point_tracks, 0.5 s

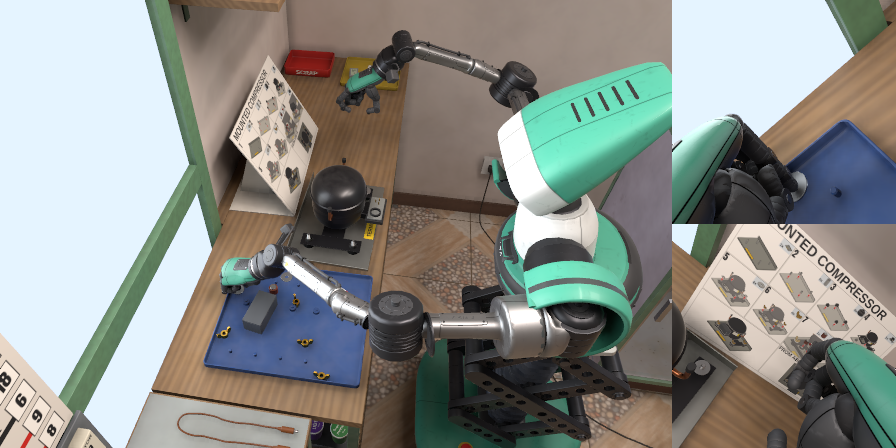R 63 -304 1401, 1 69 72, -99 -10 10, 25, tips 16 19 107, 17 74 108, 6 44 74, -10 40 66, -22 39 59. L -242 157 1268, -15 65 74, 95 29 -7, 0, tips 21 -44 80, 17 -49 125, 6 -43 74, -10 -40 66, -22 -39 60. Base. Camera 1848, 0 -69 -73
0: (359.0, 73.2, 1.315)
1: (365.9, 113.2, 1.399)
2: (349.7, 112.0, 1.404)
3: (0.016, 0.019, 0.107)
4: (0.017, 0.074, 0.108)
5: (0.006, 0.044, 0.074)
6: (-0.010, 0.040, 0.066)
7: (-0.022, 0.039, 0.059)
10: (238.2, 257.1, 1.179)
11: (241.6, 287.4, 1.267)
12: (234.1, 284.9, 1.269)
13: (0.021, -0.044, 0.080)
14: (0.017, -0.049, 0.125)
15: (0.006, -0.043, 0.074)
16: (-0.010, -0.040, 0.066)
17: (-0.022, -0.039, 0.060)
base: (0.000, 0.000, 0.000)

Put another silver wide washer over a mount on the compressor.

0: (358.8, 73.2, 1.315)
1: (365.8, 113.3, 1.399)
2: (349.6, 112.1, 1.404)
5: (0.006, 0.044, 0.075)
7: (-0.021, 0.039, 0.059)
10: (244.0, 244.3, 1.207)
11: (247.1, 274.8, 1.296)
12: (239.7, 272.4, 1.297)
13: (0.022, -0.045, 0.080)
